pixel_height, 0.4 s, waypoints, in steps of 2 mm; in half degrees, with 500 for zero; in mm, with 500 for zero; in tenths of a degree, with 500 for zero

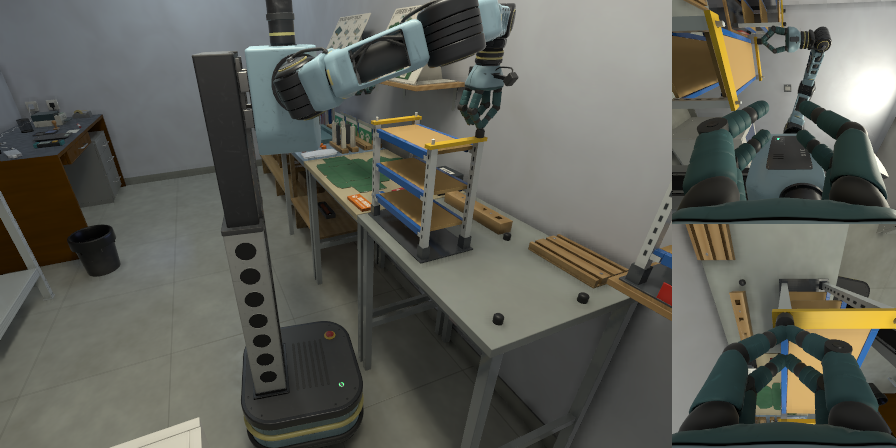R 349 203 910, -1 100 7, -93 1 -36, 0, tips 18 -2 129, 19 7 130, -19 6 130, -19 -3 130. L 99 129 1253, 35 1 -94, -3 -100 -2, 31, tips 19 23 131, 19 -23 131, -19 -23 131, -19 23 130. Base. Camera 1350, -2 47 88, 100 3 0

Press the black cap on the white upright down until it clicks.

R477120574502500502501t500509492i500479484m500480484r500519484 L367078610500500501499i500499500m500500500r500501500 B500500500
